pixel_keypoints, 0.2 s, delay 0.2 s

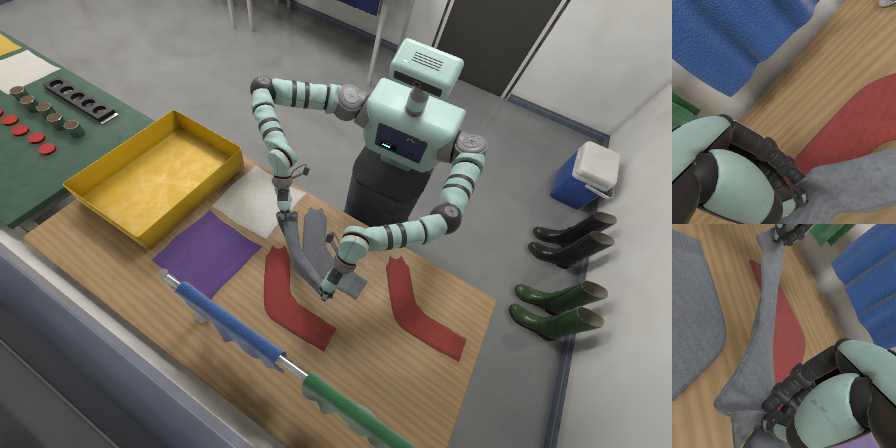R -171 -30 1066, -10 52 85, 2 85 -52, 0, tips 13 35 103, 19 45 105, 5 44 104. L -27 203 942, -10 52 85, 52 -70 49, 0, tips 15 -36 103, 20 -47 105, 4 -47 104. Base. Camera 1832, 10 -52 -85

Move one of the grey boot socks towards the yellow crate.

R454457520t504526486i498483491m500492496 L500575524497593521494601521t502476488i496519491m500507497 B500500500
